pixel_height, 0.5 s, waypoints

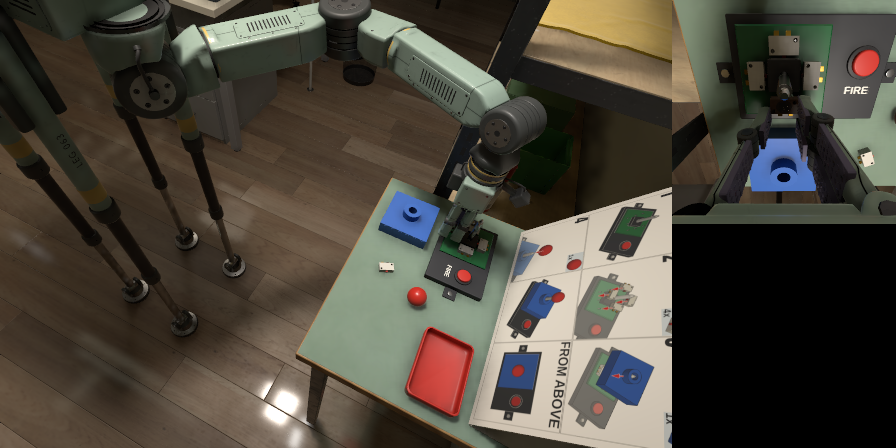R 284 567 428, 0 100 0, -44 -1 -90, 27. Base. Camera 617, 7 80 59, 100 -8 0

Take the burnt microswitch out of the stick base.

R455220063500500500473 B500501500
